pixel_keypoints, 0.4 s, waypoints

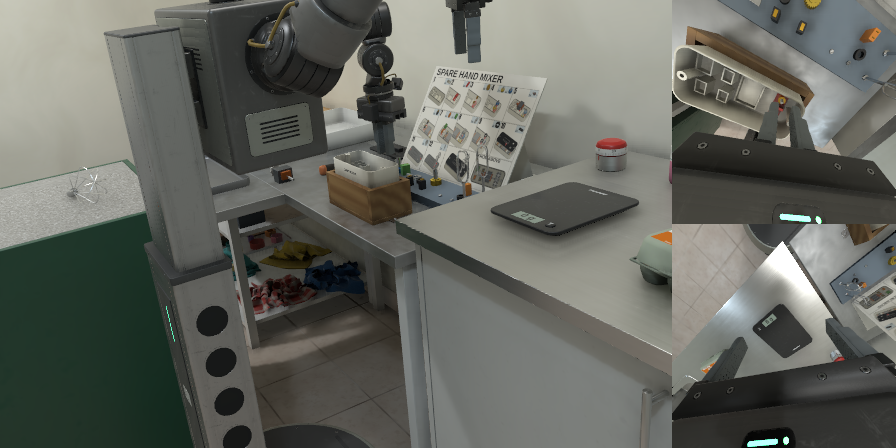R 228 -301 1162, 12 92 36, -2 -36 93, 110. L 115 -175 1552, 14 92 37, 68 19 -71, 17. Base. Camera 568, -12 -92 -36

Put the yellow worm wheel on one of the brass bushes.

R625138501 L569305532582380530568377533
